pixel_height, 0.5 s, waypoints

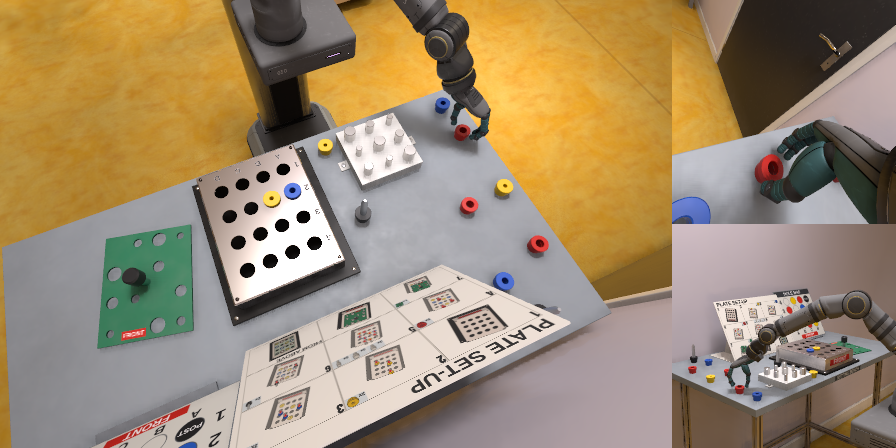R 290 635 496, 0 100 0, 77 0 -63, 40, tips 13 13 105, 18 65 105, 4 65 106. Base. Camera 660, -1 93 37, 100 1 0

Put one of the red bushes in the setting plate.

R462129014500500500473t501516498i499489499m500491499
